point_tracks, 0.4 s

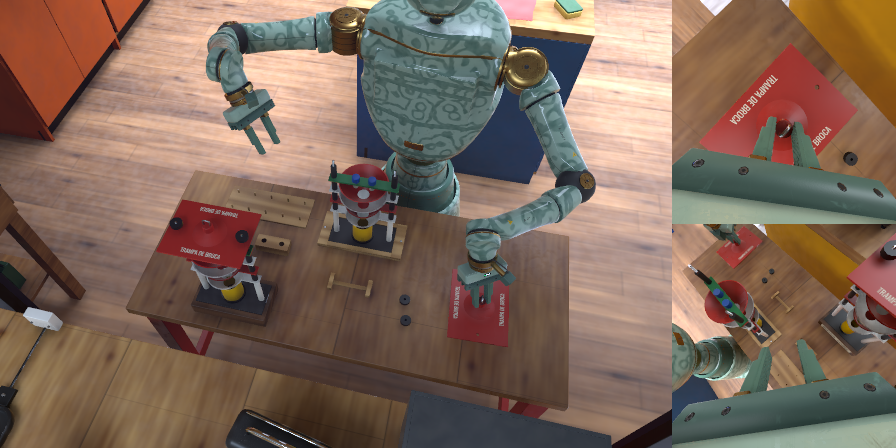R -166 -195 1319, 41 78 48, -69 60 -39, 36. L 370 194 1377, 14 80 58, -94 28 -16, 23. Base. Camera 1365, -3 -57 -82
0: (243.0, 99.6, 1.262)
1: (275.5, 137.0, 1.331)
2: (258.3, 149.6, 1.308)
10: (481.2, 263.3, 1.307)
11: (472.8, 301.6, 1.374)
12: (487.8, 296.4, 1.381)
base: (0.000, 0.000, 0.000)

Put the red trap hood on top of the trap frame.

0: (243.0, 99.5, 1.262)
1: (275.5, 136.9, 1.331)
2: (258.3, 149.5, 1.308)
10: (481.0, 263.1, 1.308)
11: (474.4, 300.7, 1.375)
12: (486.0, 296.8, 1.380)
base: (0.000, -0.002, -0.010)
